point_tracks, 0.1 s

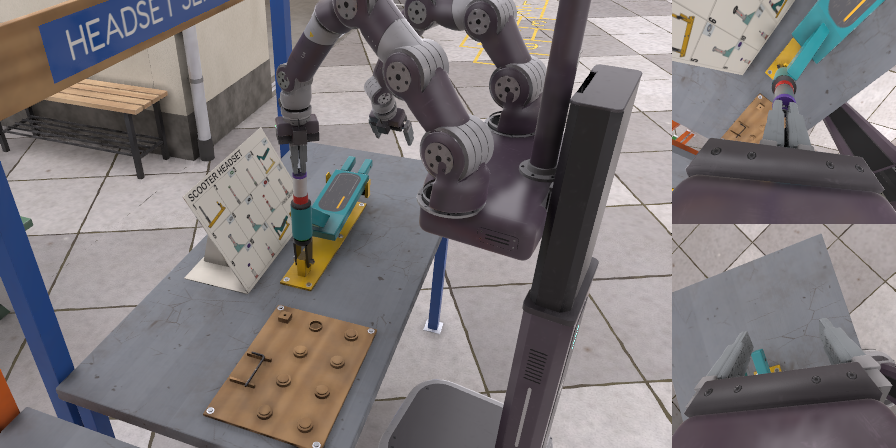R 176 -265 1833, 27 44 86, 87 27 -41, 94. L -88 -138 1449, 1 83 56, 98 -11 16, 8. Base. Camera 1008, -1 -83 -55
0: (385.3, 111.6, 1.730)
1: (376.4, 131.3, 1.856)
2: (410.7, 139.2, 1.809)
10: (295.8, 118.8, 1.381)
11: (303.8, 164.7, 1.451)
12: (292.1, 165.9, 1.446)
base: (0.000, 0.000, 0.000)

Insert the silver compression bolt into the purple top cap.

0: (385.3, 111.5, 1.730)
1: (376.4, 131.2, 1.856)
2: (410.7, 139.1, 1.809)
10: (295.2, 119.1, 1.382)
11: (301.5, 166.3, 1.446)
12: (293.8, 164.9, 1.452)
